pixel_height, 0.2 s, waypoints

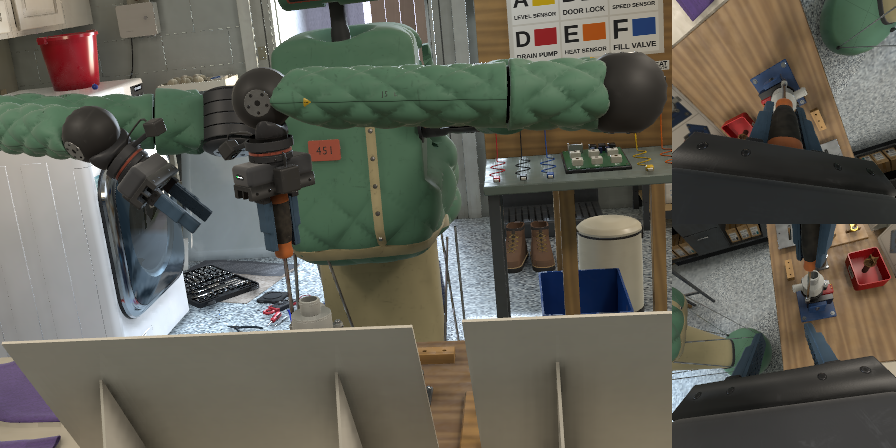R -260 341 1366, 70 71 -10, -14 0 -99, 55. L -123 366 1277, 0 100 0, 79 0 62, 29. Camera 584, -3 27 96, 99 12 0

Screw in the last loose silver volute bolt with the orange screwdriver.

R196217243 L282238219500442500471
